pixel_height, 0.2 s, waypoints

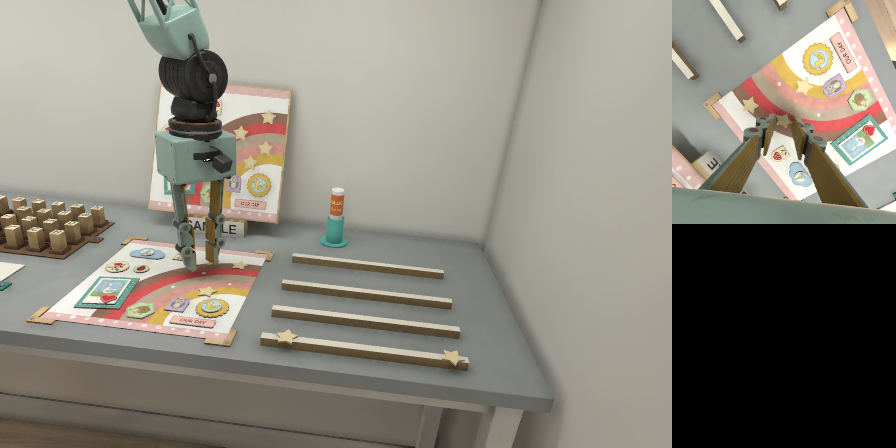R -232 423 794, 0 100 0, -73 0 -68, 34. Camera 464, 3 39 92, 100 -8 0

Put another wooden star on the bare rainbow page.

R200256036500501500494
